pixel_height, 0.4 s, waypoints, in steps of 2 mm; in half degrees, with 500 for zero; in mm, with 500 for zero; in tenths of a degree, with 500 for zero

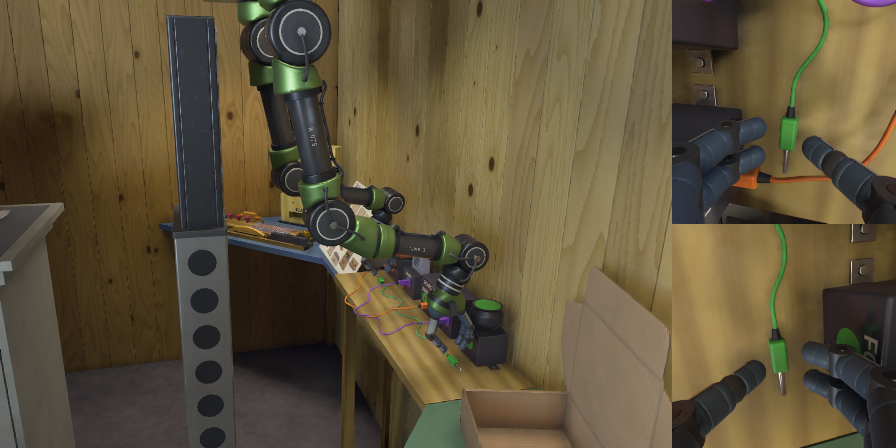R 288 645 1187, 20 98 5, 95 -21 24, 26, tips 0 -22 145, 12 21 147, -12 21 147. L 155 645 1685, 20 98 3, -96 21 -18, 26, tips 0 22 146, 12 -21 147, -12 -21 147. Base. Camera 1516, 0 28 96, 100 -1 0

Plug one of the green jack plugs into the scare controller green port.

R450354420497499510501t500500500i500500500m500500500 L380277420499500509501t500500500i500501500m500500500 B500500500
